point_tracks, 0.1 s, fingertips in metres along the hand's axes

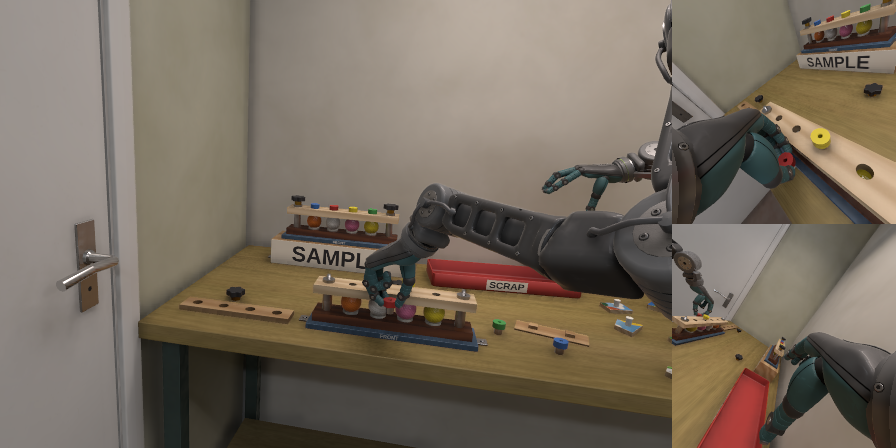R 587 -55 1166, -55 80 23, -83 -56 -1, 96, tips 15 -12 123, 21 106 124, 4 106 125, -13 107 122. L 102 139 855, 4 93 35, 83 17 -54, 16, tips 15 -32 124, 24 -63 125, 6 -63 125, -10 -43 56. Base. Camera 1263, 6 -97 -22
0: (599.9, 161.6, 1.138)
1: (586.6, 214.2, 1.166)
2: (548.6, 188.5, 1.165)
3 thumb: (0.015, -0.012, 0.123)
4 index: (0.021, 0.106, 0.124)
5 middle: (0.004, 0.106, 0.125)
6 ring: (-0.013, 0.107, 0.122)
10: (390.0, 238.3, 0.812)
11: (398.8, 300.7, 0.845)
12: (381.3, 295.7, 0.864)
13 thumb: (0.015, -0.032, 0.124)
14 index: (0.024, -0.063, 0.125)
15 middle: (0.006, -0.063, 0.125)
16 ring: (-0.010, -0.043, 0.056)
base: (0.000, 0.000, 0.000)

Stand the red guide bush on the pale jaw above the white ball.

0: (599.9, 161.6, 1.138)
1: (586.5, 214.2, 1.166)
2: (548.6, 188.4, 1.166)
10: (387.9, 219.4, 0.816)
11: (394.2, 282.0, 0.849)
12: (384.8, 278.8, 0.864)
13 thumb: (0.018, -0.052, 0.116)
14 index: (0.022, -0.052, 0.121)
15 middle: (0.006, -0.054, 0.121)
